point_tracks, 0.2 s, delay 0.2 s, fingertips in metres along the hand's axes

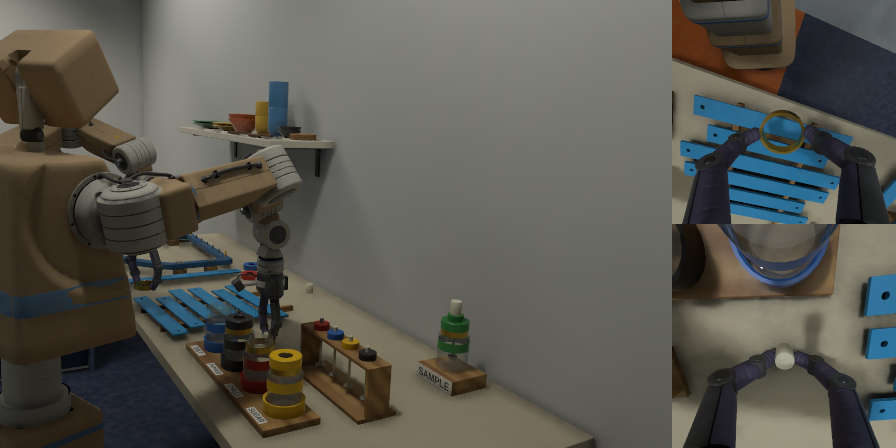R -151 249 1401, -4 98 18, -44 -18 88, 16, tips 0 -16 145, 0 16 146. L -461 138 1501, -4 98 18, -79 -14 60, 47, tips 0 30 146, 0 -34 146. Base. Camera 527, 4 -98 -18
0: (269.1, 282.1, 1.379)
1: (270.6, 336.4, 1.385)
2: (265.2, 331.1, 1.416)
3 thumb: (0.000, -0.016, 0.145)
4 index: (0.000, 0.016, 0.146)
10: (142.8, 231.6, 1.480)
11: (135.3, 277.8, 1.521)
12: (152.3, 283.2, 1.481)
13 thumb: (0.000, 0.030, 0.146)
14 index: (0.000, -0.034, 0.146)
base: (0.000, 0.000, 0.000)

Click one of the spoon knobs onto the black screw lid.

0: (276.1, 261.2, 1.358)
1: (276.4, 315.4, 1.370)
2: (273.2, 312.5, 1.388)
3 thumb: (0.000, 0.019, 0.124)
4 index: (0.000, -0.033, 0.108)
10: (142.8, 231.5, 1.480)
11: (137.1, 278.4, 1.516)
12: (150.3, 282.5, 1.485)
13 thumb: (0.000, 0.007, 0.138)
14 index: (0.000, 0.005, 0.132)
